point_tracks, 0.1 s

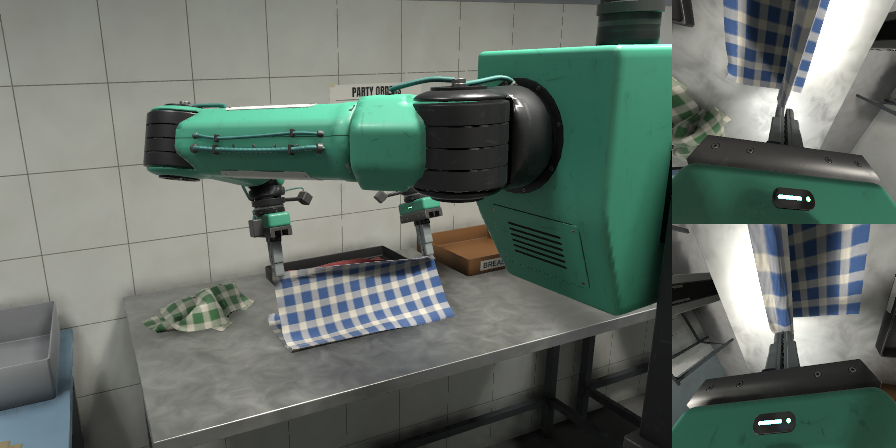R 215 62 1335, 18 98 -4, -41 11 90, 2. L -122 97 1190, 13 99 6, 42 0 -91, 2. Base. Camera 567, -3 -96 -27
0: (416.7, 199.4, 1.340)
1: (428.8, 249.0, 1.326)
2: (423.6, 249.7, 1.345)
10: (269.1, 212.8, 1.183)
11: (278.8, 269.8, 1.180)
12: (275.4, 269.0, 1.200)
base: (0.000, 0.000, 0.000)

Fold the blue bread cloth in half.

0: (410.2, 204.0, 1.369)
1: (423.6, 252.2, 1.348)
2: (418.3, 253.3, 1.369)
10: (265.8, 218.0, 1.212)
11: (275.8, 273.7, 1.205)
12: (272.3, 273.1, 1.227)
